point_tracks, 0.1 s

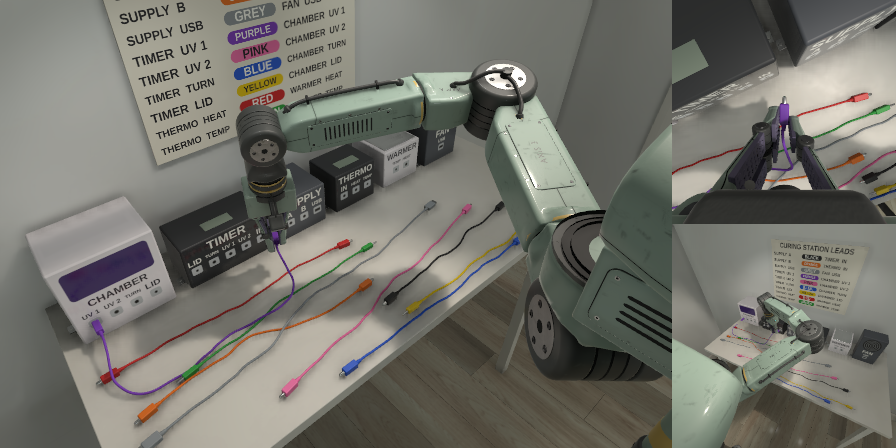R -115 24 858, -2 63 78, 97 -19 17, 11. Base. Camera 647, -3 -77 -63
0: (268.4, 192.8, 0.765)
1: (266.6, 237.5, 0.855)
2: (282.6, 234.3, 0.861)
base: (0.000, 0.000, 0.000)

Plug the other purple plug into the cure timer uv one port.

0: (252.6, 205.0, 0.756)
1: (251.5, 250.1, 0.844)
2: (261.5, 246.4, 0.851)
